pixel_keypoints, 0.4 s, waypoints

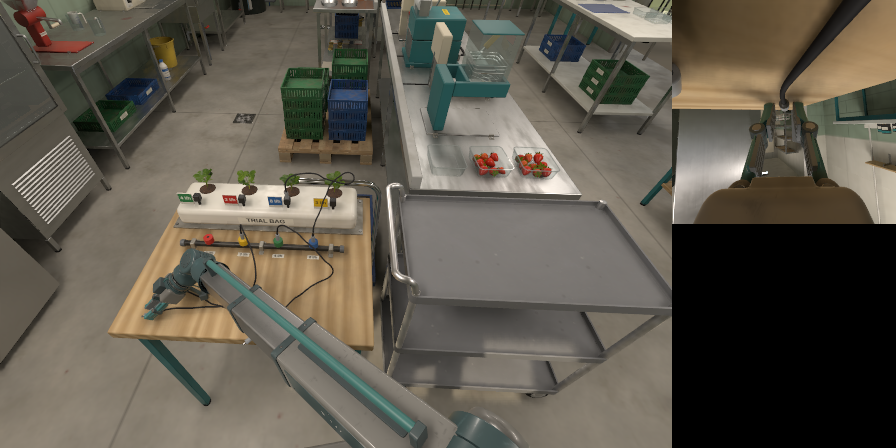R -539 252 952, -72 64 28, 34 67 -66, 23. Base. Camera 882, 0 -70 -72

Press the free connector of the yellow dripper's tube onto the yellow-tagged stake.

R340592501316623494316632509 B500500500
